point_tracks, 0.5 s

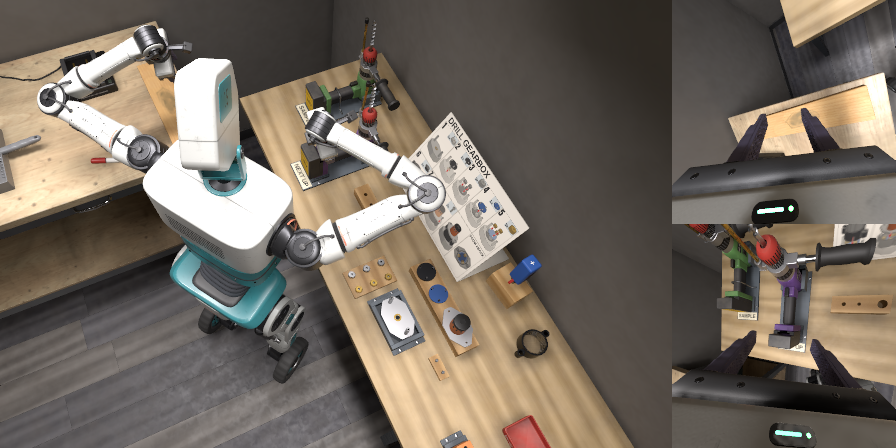R -34 -236 1509, 1 0 100, 29 96 0, 100. L -498 -478 1604, -5 -1 100, 19 98 2, 62. Base. Camera 1506, 4 -43 -90
0: (321.9, 134.7, 1.389)
1: (317.4, 122.1, 1.509)
2: (329.5, 161.5, 1.509)
10: (162.9, 56.1, 1.484)
11: (176.4, 81.4, 1.605)
12: (171.1, 55.2, 1.603)
base: (0.000, 0.000, 0.000)

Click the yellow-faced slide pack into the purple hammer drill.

done
